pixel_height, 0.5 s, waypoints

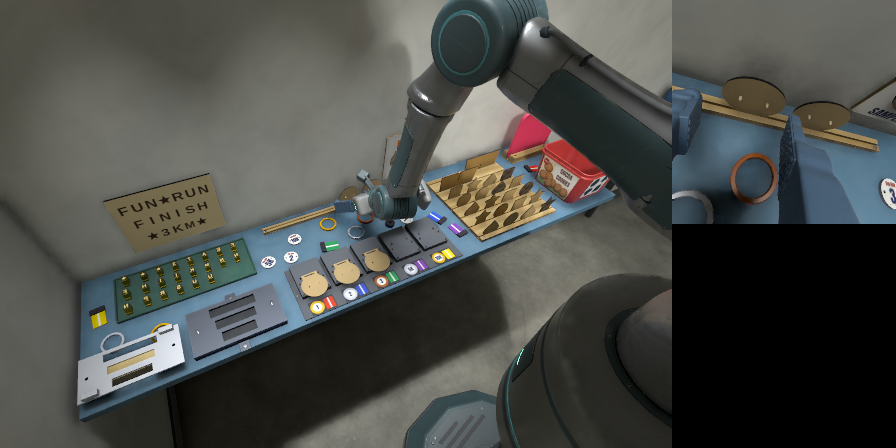R 82 687 745, -19 63 75, 93 -13 34, 72. Base. Camera 733, 0 73 68, 100 0 0

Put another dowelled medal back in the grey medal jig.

R361195035500499500500
